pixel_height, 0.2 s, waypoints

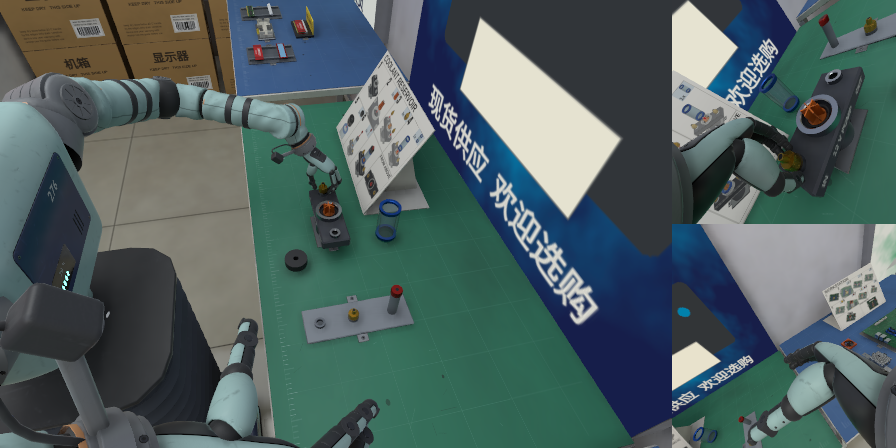R -14 272 109, 27 48 83, 82 33 -46, 81, tips 13 -10 103, 18 89 104, 3 90 105. L -16 714 782, -2 100 0, -97 -2 23, 28, tips 14 -19 104, 20 -60 105, 5 -60 105. Base. Camera 801, 2 74 67, 100 -3 0

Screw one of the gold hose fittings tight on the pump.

R304373528500500500500 L322187086500447499501t500501501i500500500m500500500 B500500500
